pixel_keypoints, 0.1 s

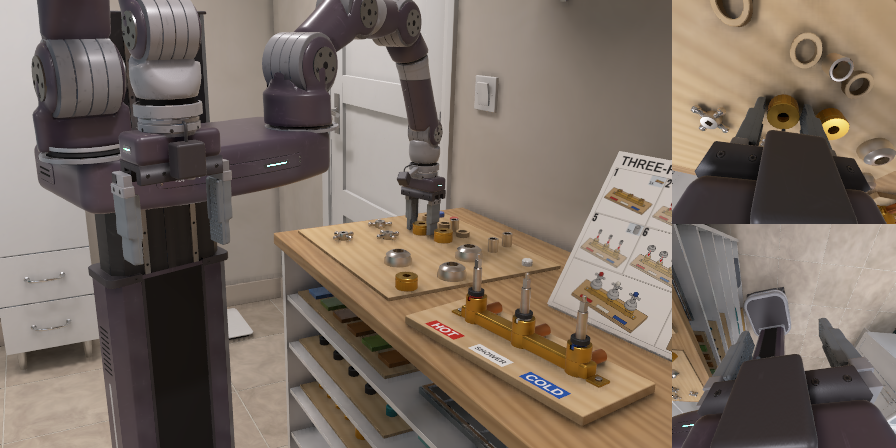R -173 19 745, 1 96 29, -77 19 -61, 94. L 202 6 1599, 0 96 28, 67 21 -71, 51. Base. Camera 491, -1 -96 -29

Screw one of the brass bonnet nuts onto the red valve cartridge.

R334362500 L586428500588504511581501489 B500500500
